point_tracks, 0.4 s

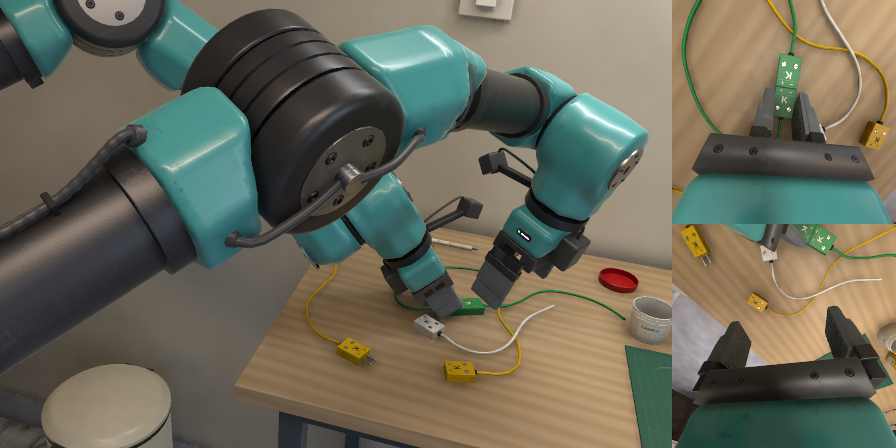R 211 62 789, -26 73 63, 72 -29 63, 94. L 150 105 932, 53 70 49, 17 47 -86, 24. Camera 537, 6 -88 -46
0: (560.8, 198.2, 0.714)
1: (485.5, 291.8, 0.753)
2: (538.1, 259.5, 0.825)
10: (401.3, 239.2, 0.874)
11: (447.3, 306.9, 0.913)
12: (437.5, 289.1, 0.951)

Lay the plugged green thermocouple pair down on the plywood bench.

10: (401.1, 239.9, 0.875)
11: (448.4, 310.0, 0.910)
12: (436.0, 287.3, 0.958)
